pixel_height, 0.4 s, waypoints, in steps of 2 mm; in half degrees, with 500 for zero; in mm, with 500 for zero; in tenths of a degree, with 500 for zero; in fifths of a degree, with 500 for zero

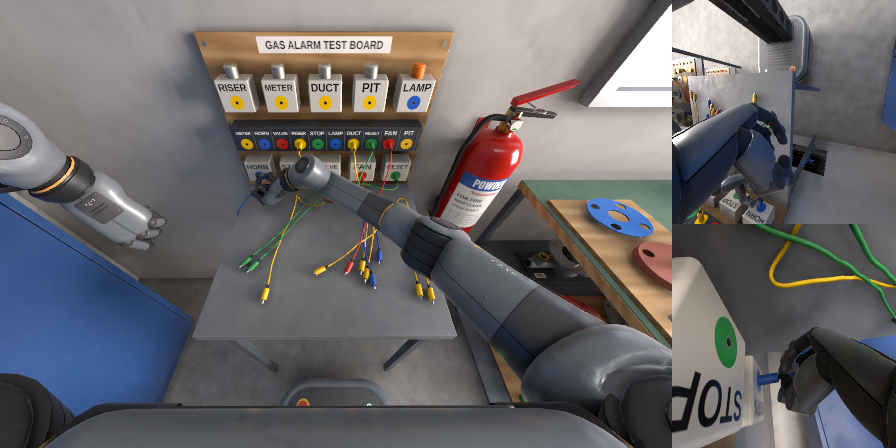R -246 447 544, -83 0 56, -29 85 -44, 0, tips 15 39 108, 24 52 109, 6 44 65, -13 42 58. L -372 327 280, -30 72 62, -63 -64 44, 6, tips 17 -30 107, 25 -63 109, 6 -44 75, -13 -40 67. Base. Head 0 50. Camera 1282, 0 76 65, 100 0 0

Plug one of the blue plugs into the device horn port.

R256180419500501500500t505515491i499485489m500501499r500500500 L142222477500500500501t500500500i500500500m500500501r500500500 B500500500
